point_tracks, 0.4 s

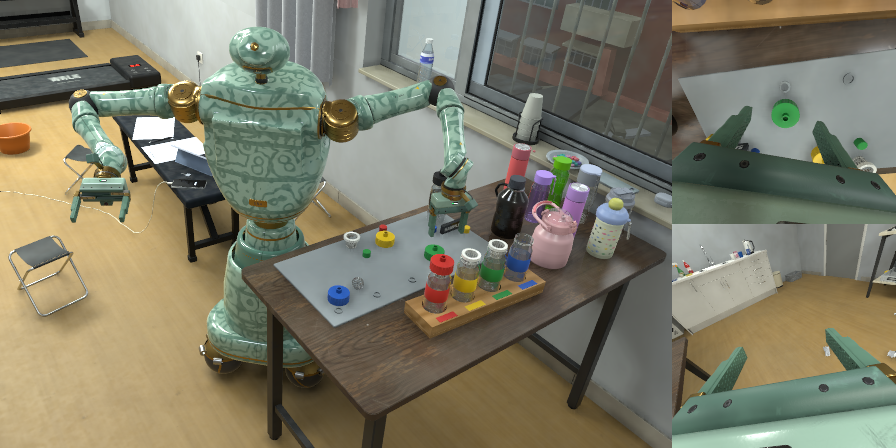R -615 -19 1572, 7 76 -64, -99 1 -10, 110. L 327 19 1803, -4 85 53, -97 10 -24, 85. Base. Camera 1840, 6 -84 -54
0: (104.9, 182.3, 1.648)
1: (122.9, 215.7, 1.578)
2: (70.8, 216.0, 1.565)
10: (451.3, 194.1, 1.740)
11: (428.9, 231.2, 1.791)
12: (461.8, 227.7, 1.816)
base: (0.000, 0.000, 0.000)

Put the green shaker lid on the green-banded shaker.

0: (104.9, 182.3, 1.648)
1: (122.9, 215.7, 1.578)
2: (70.8, 216.1, 1.565)
10: (441.9, 201.3, 1.783)
11: (419.9, 237.1, 1.834)
12: (452.0, 233.7, 1.859)
